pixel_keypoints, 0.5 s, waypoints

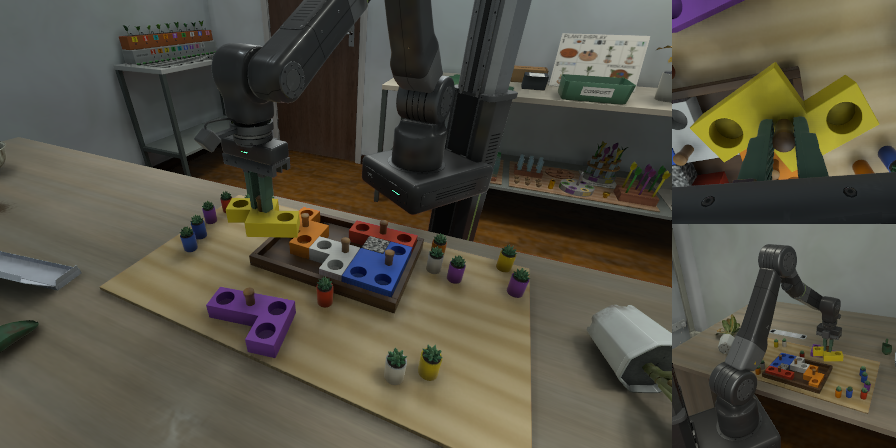R -138 -39 629, -1 84 54, -86 -28 42, 16. Base. Camera 454, 0 -84 -54

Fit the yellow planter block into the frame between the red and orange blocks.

R493365591497455586491450581 B500500500
